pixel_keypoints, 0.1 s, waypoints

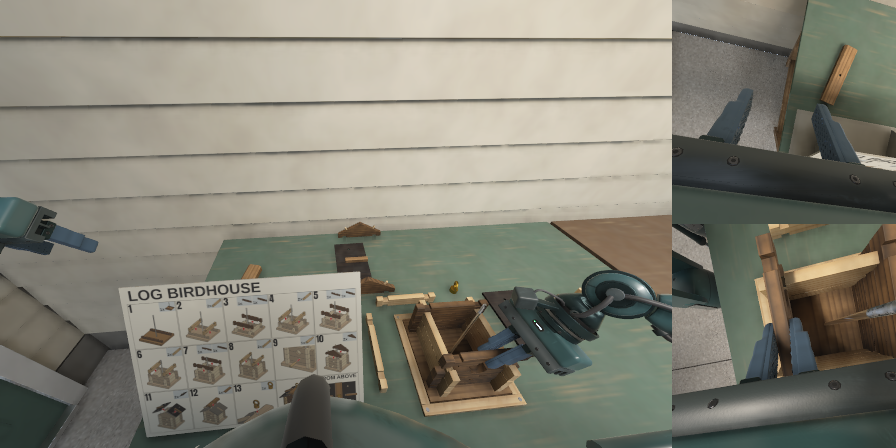R 285 243 414, -50 71 50, -9 -61 79, 14. L -457 37 377, -3 41 91, 100 -4 6, 63. Base. Head -5 38. Camera 590, 0 -79 -62

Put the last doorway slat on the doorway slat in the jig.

R714650510654705522648688496 L133485503256530503205533503 B500500500
